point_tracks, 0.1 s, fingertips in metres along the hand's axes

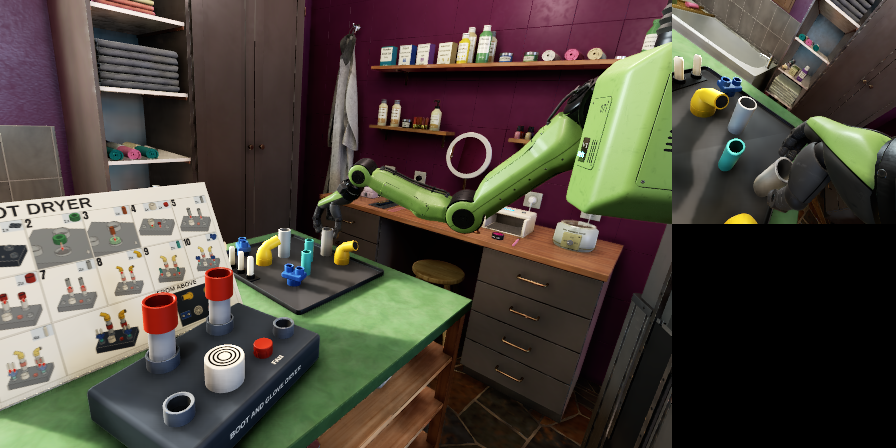R -26 22 1106, -7 95 29, -73 -25 63, 50, tips 15 14 124, 24 79 125, 7 79 125, -10 40 66. Base. Camera 431, 7 -95 -30
0: (329.2, 191.6, 1.071)
1: (335.0, 233.4, 1.084)
2: (318.4, 227.3, 1.128)
3 thumb: (0.015, 0.014, 0.124)
4 index: (0.024, 0.079, 0.125)
5 middle: (0.007, 0.079, 0.125)
6 ring: (-0.010, 0.040, 0.066)
base: (0.000, 0.000, 0.000)

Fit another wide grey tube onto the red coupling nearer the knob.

0: (329.5, 191.6, 1.072)
1: (334.7, 233.1, 1.086)
2: (319.4, 227.5, 1.127)
3 thumb: (0.015, 0.019, 0.124)
4 index: (0.024, 0.074, 0.125)
5 middle: (0.007, 0.075, 0.125)
